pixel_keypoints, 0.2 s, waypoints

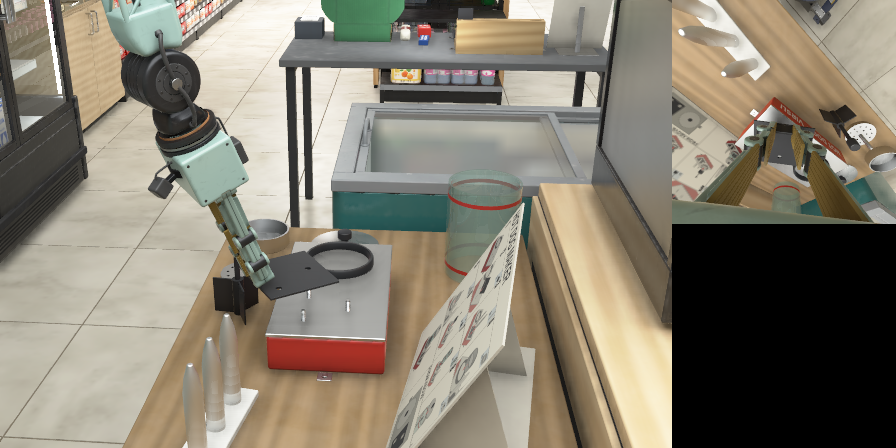R -130 65 1311, 32 78 54, -48 -36 80, 31. Camera 774, -1 -91 -41

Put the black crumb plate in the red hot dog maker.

R393469510425563515421555497
